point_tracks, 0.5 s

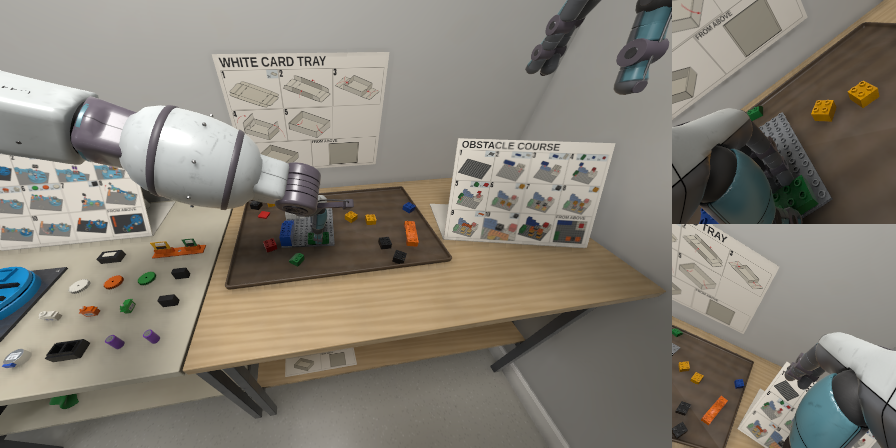R 310 -200 285, 0 75 66, 3 -66 75, 119, tips 21 -14 152, 30 130 154, 6 130 155. L -51 28 669, 1 77 64, 2 64 -77, 25, tips 22 -34 153, 30 -80 154, 5 -79 155. Base. Head 2 41. Camera 505, 0 -75 -66
0: (672.7, -93.3, 0.205)
1: (631.5, 74.4, 0.232)
2: (542.4, 59.6, 0.337)
3: (0.021, -0.014, 0.152)
4: (0.030, 0.130, 0.154)
5: (0.006, 0.130, 0.155)
10: (315.1, 198.9, 0.592)
11: (317.6, 237.7, 0.652)
12: (318.2, 227.4, 0.687)
13: (0.022, -0.034, 0.153)
14: (0.030, -0.080, 0.154)
15: (0.005, -0.079, 0.155)
base: (0.000, 0.000, 0.000)
head: (0.032, 0.720)

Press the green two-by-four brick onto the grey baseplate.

0: (672.9, -93.0, 0.206)
1: (631.8, 74.5, 0.233)
2: (542.7, 59.7, 0.337)
10: (315.5, 200.6, 0.599)
11: (318.0, 237.1, 0.664)
12: (318.4, 230.2, 0.688)
13: (0.024, -0.060, 0.145)
14: (0.029, -0.064, 0.149)
15: (0.006, -0.069, 0.151)
